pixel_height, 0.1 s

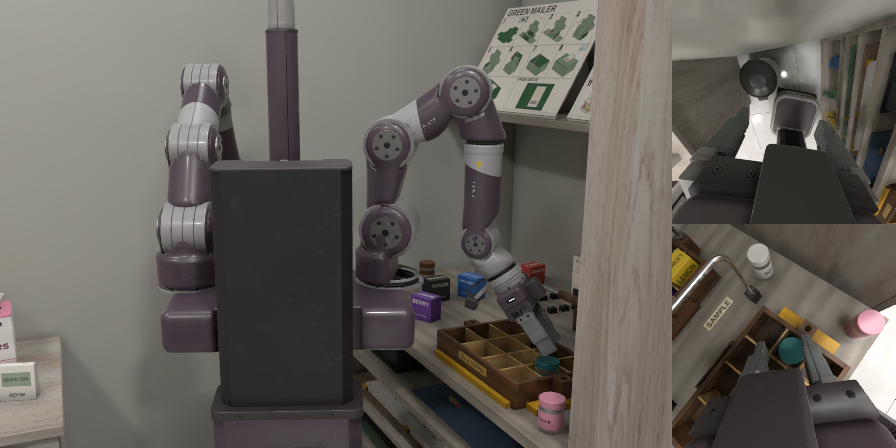R 384 508 1239, 54 80 -25, -39 -2 -92, 49. L -260 472 1695, 0 100 0, 100 0 2, 94. Base. Camera 605, 0 22 97, 100 1 0

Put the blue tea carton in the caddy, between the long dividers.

R539326107505490506500 L230258133500500500500 B500500500
